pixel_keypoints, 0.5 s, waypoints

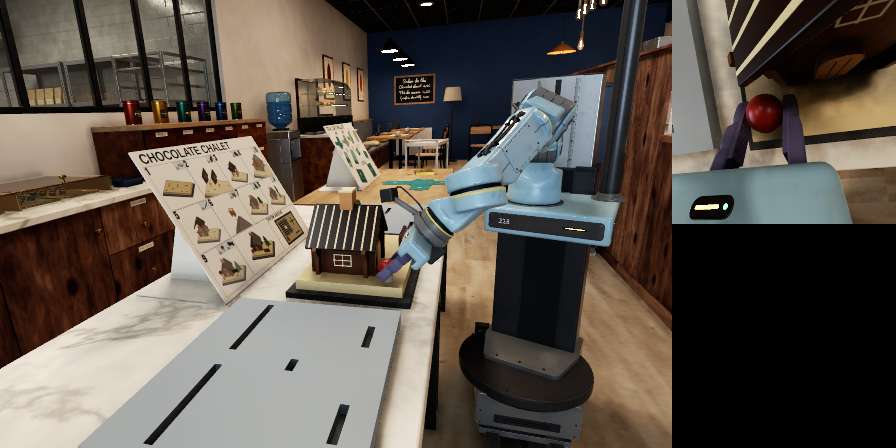R 93 73 699, -65 65 39, 29 -26 92, 32. Base. Camera 1132, -5 -96 -27

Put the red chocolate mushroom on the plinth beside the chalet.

R603495500548572491555552509 B500500500
